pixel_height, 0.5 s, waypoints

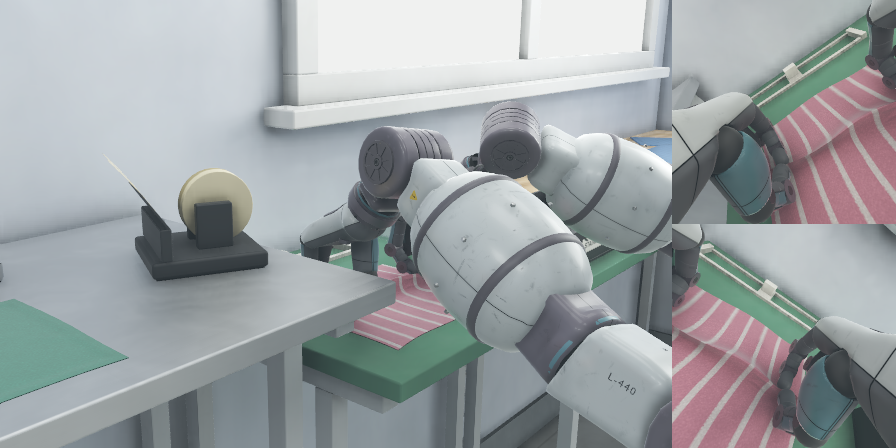R 129 367 1092, -3 100 3, -74 -4 67, 0, tips 24 45 134, 31 63 135, 8 54 88. L 0 367 953, -3 100 4, 74 5 -67, 0, tips 24 -46 133, 29 -63 135, 9 -53 89. Base. Camera 375, 0 25 97, 100 0 0

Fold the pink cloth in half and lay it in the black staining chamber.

R432221092500500501500t501511495i499490494m500500492 L350247092500500501500t501489494i502511493m500500492 B501500500
